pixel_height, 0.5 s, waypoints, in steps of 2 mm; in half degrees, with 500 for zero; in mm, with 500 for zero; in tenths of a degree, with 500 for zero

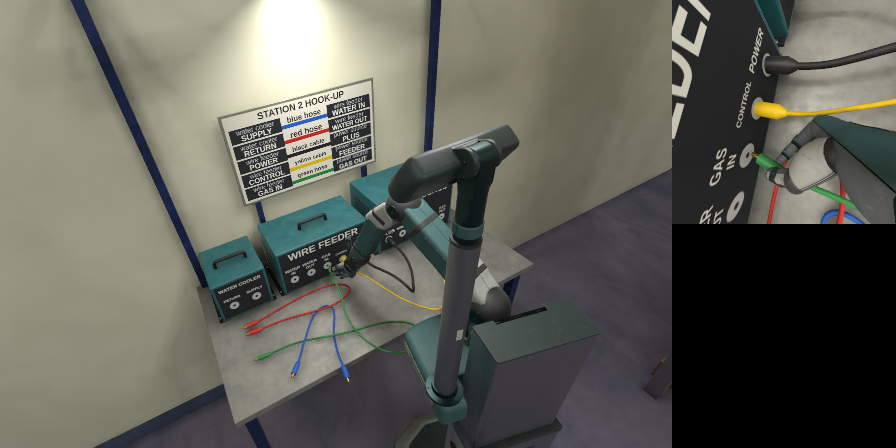R -116 1050 1079, -85 45 29, 52 81 27, 2, tips 20 34 124, 16 58 126, 7 45 63. Base. Camera 1977, -6 59 80, 100 10 0

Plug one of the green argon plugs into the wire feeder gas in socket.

R333271467495482481498t498513496i502486495m500500500 B500500500
